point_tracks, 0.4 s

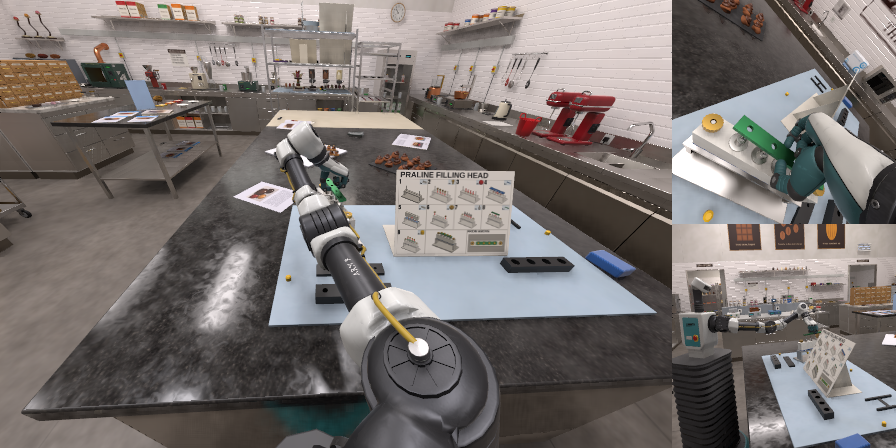R -5 -116 797, -3 81 59, 92 -21 34, 11, tips 18 28 107, 18 63 107, 7 45 65, -10 42 57, -22 41 52. Base. Head -58 34. Camera 563, 3 -81 -58
0: (334.6, 157.2, 0.726)
1: (329.6, 191.0, 0.792)
2: (337.5, 189.6, 0.802)
3: (0.018, 0.028, 0.107)
4: (0.018, 0.063, 0.107)
5: (0.007, 0.045, 0.065)
6: (-0.010, 0.042, 0.057)
7: (-0.022, 0.041, 0.052)
base: (0.000, 0.000, 0.000)
head: (-1.016, 0.599)

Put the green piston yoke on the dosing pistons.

0: (334.2, 158.4, 0.728)
1: (330.4, 192.1, 0.793)
2: (337.1, 190.6, 0.803)
3: (0.018, 0.030, 0.106)
4: (0.019, 0.059, 0.105)
6: (-0.011, 0.042, 0.057)
7: (-0.021, 0.041, 0.052)
